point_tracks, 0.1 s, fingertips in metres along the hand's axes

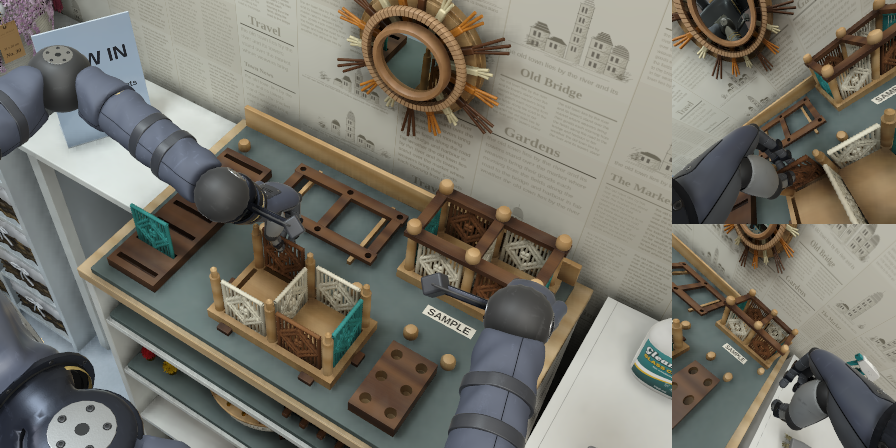R 226 149 1077, -1 64 77, 46 -68 57, 9, tips 15 30 124, 15 64 125, 6 44 74, -10 40 66, -21 39 59. L -82 25 1286, 1 65 76, -51 66 -55, 3, tips 15 -36 125, 24 -54 126, 6 -55 125, -10 -42 56, -22 -42 51. Base. Camera 1931, 1 -65 -76
0: (523.3, 283.1, 0.985)
1: (502.7, 345.1, 1.069)
2: (510.3, 328.2, 1.085)
3 thumb: (0.015, 0.030, 0.124)
4 index: (0.015, 0.064, 0.125)
5 middle: (0.006, 0.044, 0.074)
6 ring: (-0.010, 0.040, 0.066)
7 little: (-0.021, 0.039, 0.059)
10: (277.5, 186.5, 1.195)
11: (278.6, 243.7, 1.280)
12: (286.7, 233.8, 1.292)
13 thumb: (0.015, -0.036, 0.125)
14 index: (0.024, -0.054, 0.126)
15 middle: (0.006, -0.055, 0.125)
16 ring: (-0.010, -0.042, 0.056)
17 little: (-0.022, -0.042, 0.051)
base: (0.000, 0.000, 0.000)

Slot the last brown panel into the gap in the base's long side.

0: (523.3, 283.1, 0.985)
1: (502.7, 345.1, 1.069)
2: (510.3, 328.2, 1.086)
4 index: (0.015, 0.063, 0.125)
5 middle: (0.006, 0.043, 0.074)
10: (277.1, 188.6, 1.197)
11: (278.6, 244.8, 1.283)
12: (285.6, 236.3, 1.294)
13 thumb: (0.017, -0.050, 0.120)
14 index: (0.022, -0.046, 0.123)
15 middle: (0.006, -0.049, 0.122)
16 ring: (-0.011, -0.042, 0.056)
17 little: (-0.021, -0.041, 0.052)
